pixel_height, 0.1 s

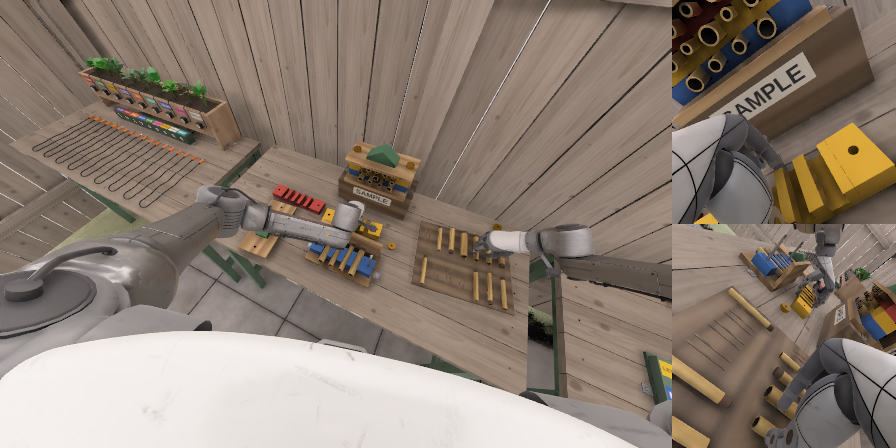R 513 715 350, 2 99 16, -93 -4 37, 11, tips 15 31 134, 16 70 136, 7 47 80, -11 44 72. L 81 746 500, 1 100 3, -29 4 -95, 34, tips 13 -14 134, 17 -82 135, 7 -47 72, -11 -44 64. Base. Camera 769, 0 83 55, 100 0 0

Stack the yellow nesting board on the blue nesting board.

R481253055500500500499t500500500i500500500m500500500r500500500 L356220039500500500485t502473495i502527493m500500497r500499498 B500500500
